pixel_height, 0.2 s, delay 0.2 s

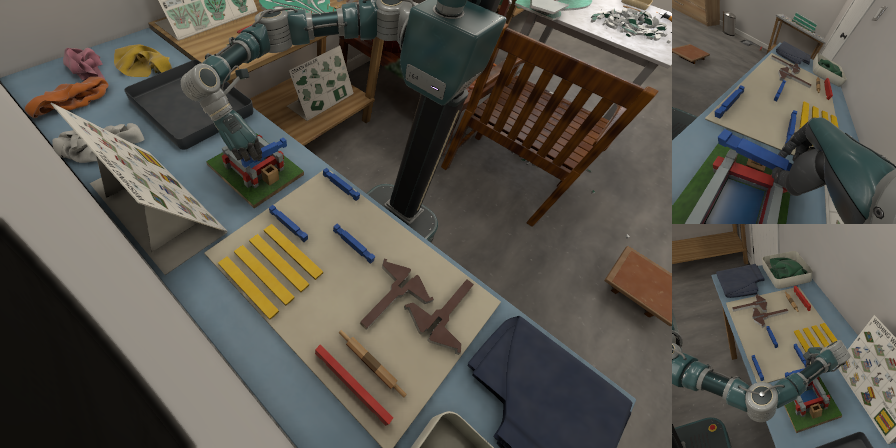R -183 703 714, 18 98 13, 64 -2 -77, 5, tips 15 31 124, 16 59 126, 6 43 72, -10 41 64, -21 39 58. Base. Camera 835, 5 82 57, 100 -6 0

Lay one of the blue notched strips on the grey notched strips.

R252157113500490501496t500503499i500498499m500500500r500500500l500500500 B500500500
